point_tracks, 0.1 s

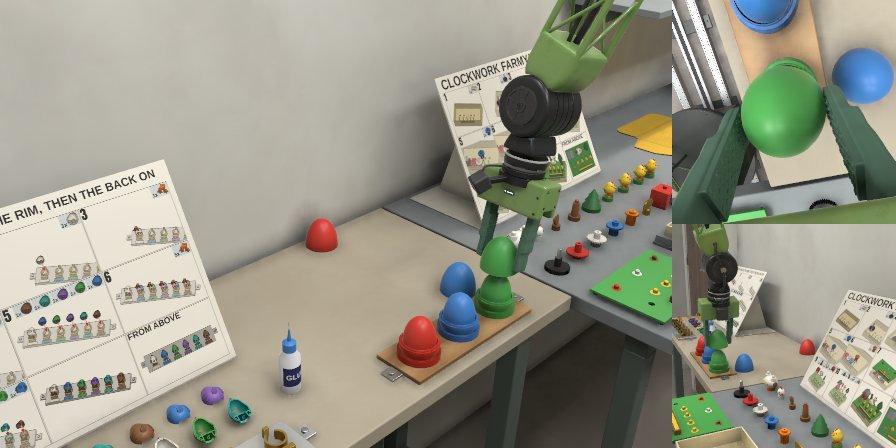R 253 55 1195, -17 93 33, -68 -35 64, 56. Base. Camera 699, 1 -88 -47
0: (518.5, 185.3, 1.156)
1: (520.1, 268.7, 1.171)
2: (479.5, 249.8, 1.220)
base: (0.000, 0.000, 0.000)

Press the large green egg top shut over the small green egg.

0: (515.8, 198.3, 1.167)
1: (515.0, 279.5, 1.185)
2: (479.8, 262.6, 1.228)
